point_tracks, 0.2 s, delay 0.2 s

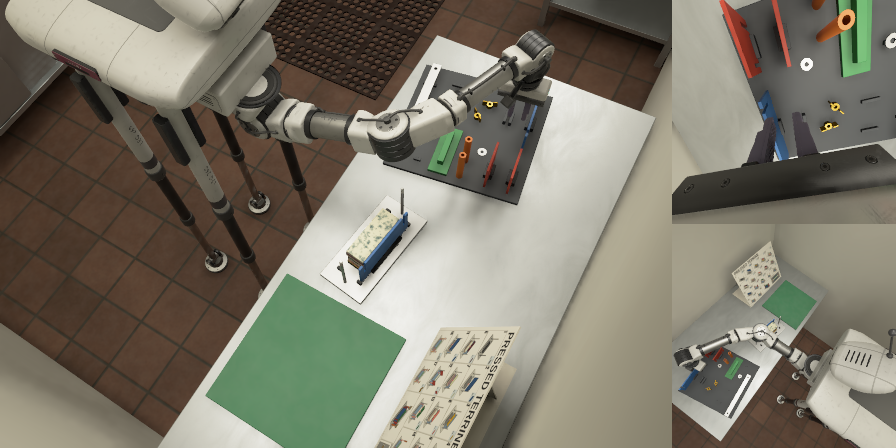R 453 -277 1515, 10 46 88, -90 -33 28, 24. Base. Camera 1416, -9 -44 -89
0: (525.2, 80.0, 1.408)
1: (525.4, 114.4, 1.509)
2: (508.2, 109.5, 1.521)
base: (0.000, 0.000, 0.000)

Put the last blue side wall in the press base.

0: (545.0, 70.8, 1.432)
1: (543.4, 104.5, 1.533)
2: (526.2, 100.0, 1.544)
